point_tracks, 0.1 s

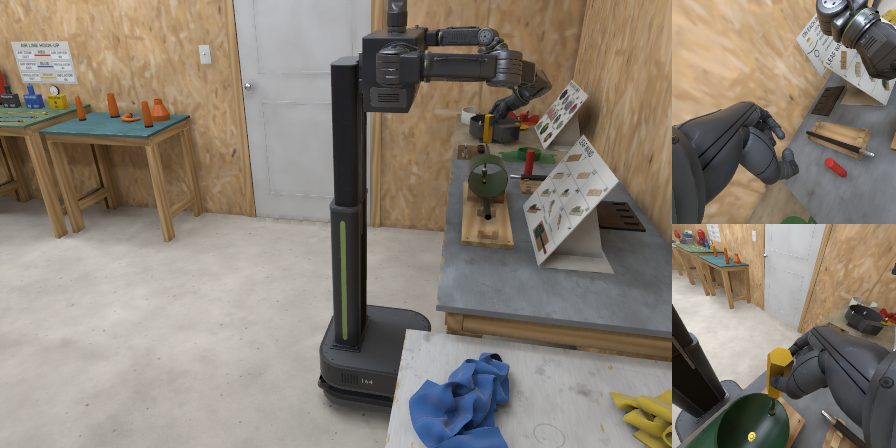R 545 -359 1739, -50 81 31, -13 -42 90, 11, tips 12 26 104, 12 61 104, 5 38 53, -9 36 47, -18 35 43. L 679 -544 1880, 18 94 29, -70 -8 71, 8, tips 15 -25 90, 15 -54 92, 5 -36 62, -8 -34 55, -18 -33 50. Base. Camera 1595, -3 -90 -43
0: (510.3, 91.0, 1.702)
1: (491.3, 122.4, 1.725)
2: (487.7, 120.3, 1.753)
3: (0.012, 0.026, 0.104)
4: (0.012, 0.061, 0.104)
5: (0.005, 0.038, 0.053)
6: (-0.009, 0.036, 0.047)
7: (-0.018, 0.035, 0.043)
10: (510.8, 47.4, 1.845)
11: (509.7, 80.6, 1.889)
12: (516.7, 79.8, 1.870)
13: (0.015, -0.025, 0.090)
14: (0.015, -0.054, 0.092)
15: (0.005, -0.036, 0.062)
16: (-0.008, -0.034, 0.055)
17: (-0.018, -0.033, 0.050)
base: (0.000, 0.000, 0.000)

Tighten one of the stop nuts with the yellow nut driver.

0: (510.6, 91.4, 1.702)
1: (491.0, 122.4, 1.730)
2: (488.6, 121.0, 1.748)
3: (0.018, 0.061, 0.084)
4: (0.022, 0.015, 0.077)
7: (-0.018, 0.034, 0.043)
10: (510.7, 47.4, 1.845)
11: (509.7, 80.6, 1.889)
12: (516.6, 79.8, 1.870)
13: (0.014, -0.025, 0.090)
14: (0.014, -0.055, 0.092)
17: (-0.018, -0.032, 0.049)
